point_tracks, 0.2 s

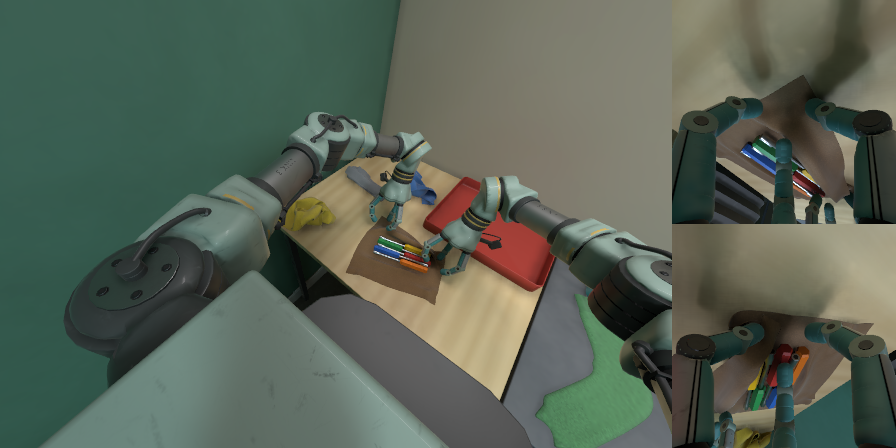R 292 107 643, -28 73 63, -63 35 -69, 45, tips 0 -30 146, 27 15 147, -27 16 146. L 162 -10 740, -19 80 57, 66 -33 67, 46, tips 0 31 147, 27 -16 147, -27 -15 147. Base. Camera 590, 0 -64 -77
0: (463.4, 230.9, 0.568)
1: (440.3, 255.2, 0.666)
2: (433.0, 265.9, 0.621)
3: (0.000, -0.030, 0.146)
4: (0.027, 0.015, 0.147)
5: (-0.027, 0.016, 0.146)
10: (396.6, 187.7, 0.672)
11: (388.9, 216.8, 0.763)
12: (378.6, 223.1, 0.718)
13: (0.000, 0.031, 0.147)
14: (0.027, -0.016, 0.147)
15: (-0.027, -0.015, 0.147)
base: (0.000, 0.000, 0.000)

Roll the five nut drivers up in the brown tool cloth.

0: (462.6, 229.5, 0.574)
1: (442.6, 252.6, 0.675)
2: (433.8, 264.6, 0.630)
3: (0.000, -0.038, 0.149)
4: (0.027, 0.016, 0.147)
5: (-0.026, 0.015, 0.146)
10: (397.5, 188.5, 0.670)
11: (390.3, 215.4, 0.767)
12: (379.8, 223.1, 0.725)
13: (0.000, 0.032, 0.147)
15: (-0.027, -0.016, 0.146)
